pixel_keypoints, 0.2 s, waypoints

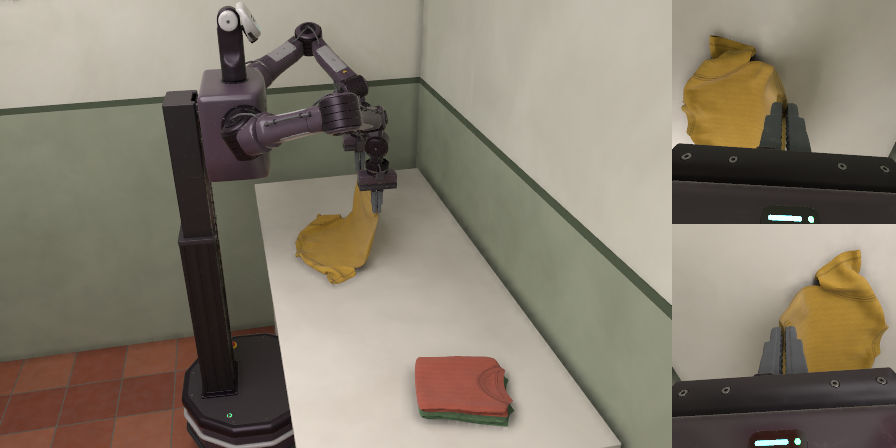R 123 -47 1843, 2 87 49, -99 8 -10, 3. L 83 -195 2104, 3 87 49, 99 -9 11, 4. Base. Camera 1087, -2 -87 -49

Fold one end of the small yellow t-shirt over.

R537422500539475499535476500 L519367500525414500515416499 B508500500
